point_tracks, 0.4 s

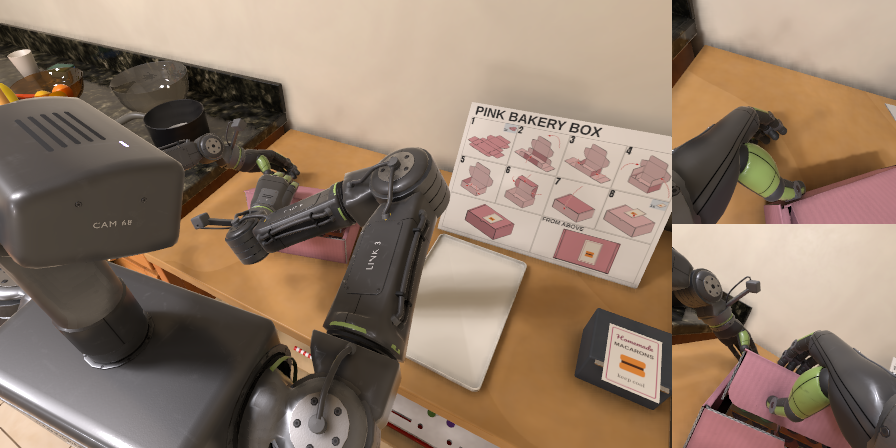R -140 -54 897, 1 11 99, 19 -98 11, 42, tips 15 16 125, 21 73 126, 4 73 126, -13 74 121, -28 75 109. L -128 -121 1093, 75 64 14, -29 51 -81, 70, tips 15 -5 124, 21 -89 125, 4 -90 125, -13 -90 121, -28 -92 108. Base. Camera 714, -7 -72 -69
0: (261.6, 188.0, 0.778)
1: (269.1, 212.4, 0.894)
2: (274.9, 185.3, 0.901)
3: (0.015, 0.016, 0.125)
4: (0.021, 0.073, 0.126)
5: (0.004, 0.073, 0.126)
6: (-0.013, 0.074, 0.121)
7: (-0.028, 0.075, 0.109)
10: (253.0, 148.6, 1.075)
11: (281.1, 185.7, 1.056)
12: (293.8, 171.5, 1.129)
13: (0.015, -0.005, 0.124)
14: (0.021, -0.089, 0.125)
15: (0.004, -0.090, 0.125)
16: (-0.013, -0.090, 0.121)
17: (-0.028, -0.092, 0.108)
base: (0.000, 0.000, 0.000)

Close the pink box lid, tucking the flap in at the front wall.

0: (260.7, 201.9, 0.785)
1: (269.7, 217.1, 0.904)
2: (273.4, 197.0, 0.906)
3: (0.016, 0.026, 0.124)
4: (0.021, 0.067, 0.125)
5: (0.004, 0.072, 0.126)
6: (-0.012, 0.072, 0.121)
7: (-0.028, 0.068, 0.109)
10: (253.0, 148.7, 1.075)
11: (281.0, 185.8, 1.056)
12: (293.8, 171.6, 1.129)
13: (0.015, -0.004, 0.124)
14: (0.021, -0.089, 0.126)
16: (-0.013, -0.090, 0.122)
17: (-0.028, -0.092, 0.109)
